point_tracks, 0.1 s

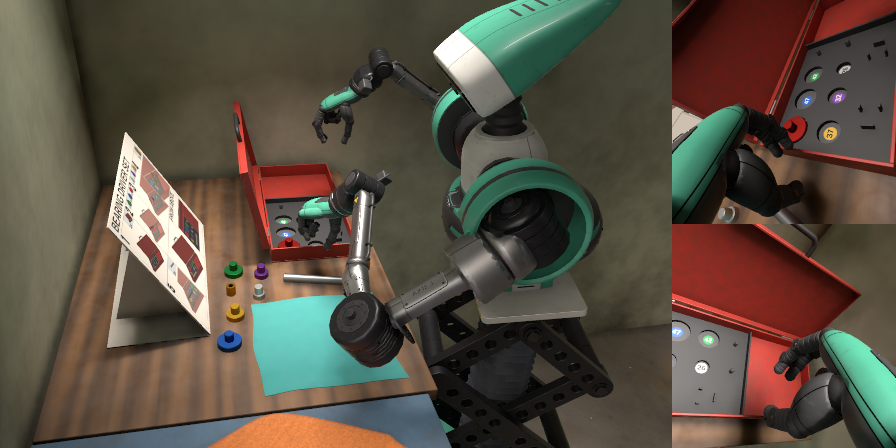R -5 -217 1545, -3 86 52, -98 -13 16, 36, tips 15 21 125, 24 72 126, 6 72 125, -10 40 66, -21 40 59. L -39 34 1374, -13 81 57, 76 45 -47, 35, tips 15 -22 124, 23 -72 125, 6 -72 125, -10 -40 65, -22 -40 58. Base. Camera 810, 3 -86 -51
0: (334.2, 90.7, 1.483)
1: (343.9, 138.0, 1.540)
2: (322.2, 135.6, 1.549)
3: (0.015, 0.021, 0.125)
4: (0.024, 0.072, 0.126)
5: (0.006, 0.072, 0.125)
6: (-0.010, 0.040, 0.066)
7: (-0.021, 0.040, 0.059)
10: (323.9, 193.0, 1.306)
11: (327.0, 243.7, 1.361)
12: (308.6, 232.4, 1.387)
13: (0.015, -0.022, 0.124)
14: (0.023, -0.072, 0.125)
15: (0.006, -0.072, 0.125)
16: (-0.010, -0.040, 0.065)
17: (-0.022, -0.040, 0.058)
base: (0.000, 0.000, 0.000)

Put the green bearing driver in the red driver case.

0: (334.0, 90.7, 1.482)
1: (343.8, 138.0, 1.540)
2: (322.1, 135.6, 1.549)
6: (-0.010, 0.040, 0.065)
10: (306.5, 202.1, 1.270)
11: (312.0, 254.4, 1.323)
12: (293.3, 243.3, 1.350)
13: (0.015, -0.021, 0.124)
15: (0.006, -0.071, 0.125)
16: (-0.010, -0.040, 0.066)
